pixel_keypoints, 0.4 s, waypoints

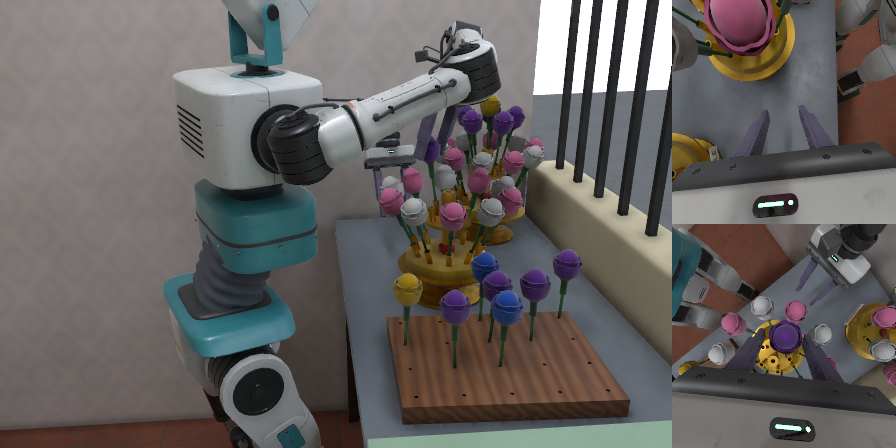R 213 -166 1422, -20 85 48, 68 -23 70, 70. L 154 -33 1616, 11 99 -5, -98 10 -16, 54. Base. Camera 704, -3 -93 -36

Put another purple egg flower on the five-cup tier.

R606306498 L553411500 B500500500
